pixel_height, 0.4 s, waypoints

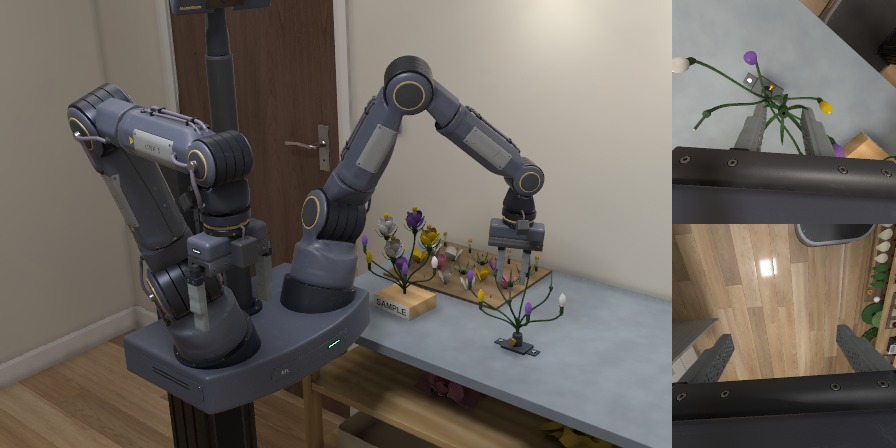R -171 557 1127, 0 100 0, 67 0 74, 110. L 340 784 1679, -9 100 -1, -98 -8 20, 36. Base. Camera 973, -1 36 93, 100 4 0

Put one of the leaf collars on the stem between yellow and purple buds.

R233306415 L510280178500500499499 B500500500
